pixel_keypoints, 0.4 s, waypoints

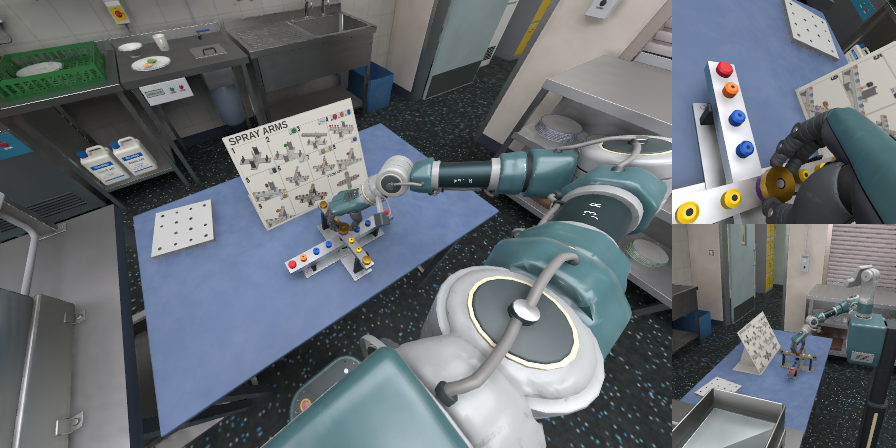R 22 8 642, 0 58 81, -99 -14 10, 26, tips 14 26 124, 24 66 125, 6 67 125, -10 43 56, -22 42 50. Base. Head -35 54. Camera 651, 0 -58 -81

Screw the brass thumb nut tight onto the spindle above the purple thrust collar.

R507460501515504499497500502t500496500i500504500m500504500r500499500l500500500 B500500500
